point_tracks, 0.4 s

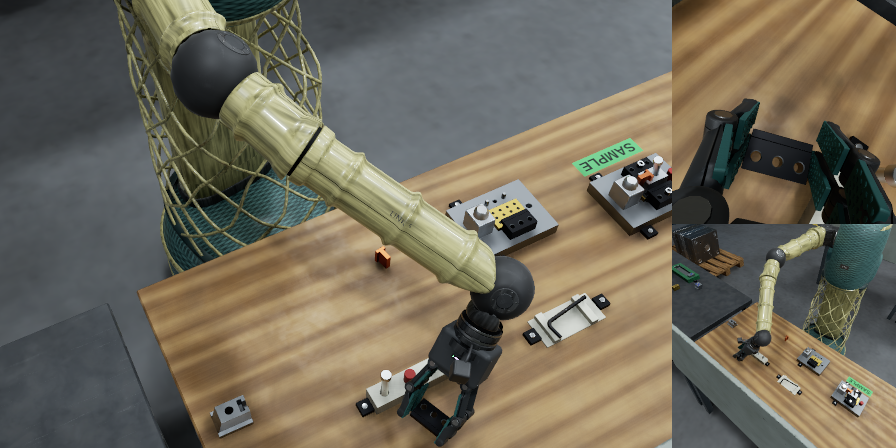R 138 283 1115, -38 85 36, -76 -51 41, 56. Base. Camera 1123, 0 -61 -79
0: (464.9, 351.0, 1.072)
1: (450.0, 431.4, 1.100)
2: (408.6, 399.8, 1.131)
base: (0.000, 0.000, 0.000)

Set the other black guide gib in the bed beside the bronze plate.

0: (473.8, 279.8, 1.084)
1: (468.2, 360.8, 1.113)
2: (427.0, 342.7, 1.132)
